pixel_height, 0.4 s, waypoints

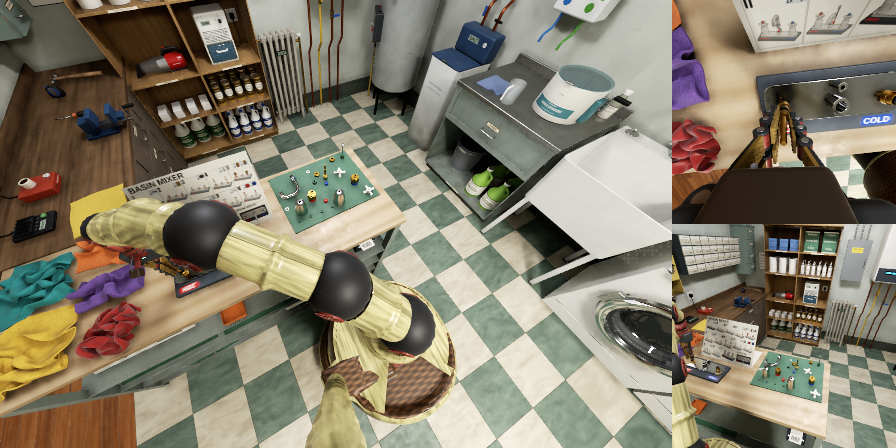R -561 764 263, 1 100 -1, 93 -1 38, 13. Base. Camera 859, 1 86 50, 100 -1 0

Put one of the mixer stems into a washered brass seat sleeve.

R176268083501500502494 B500500500
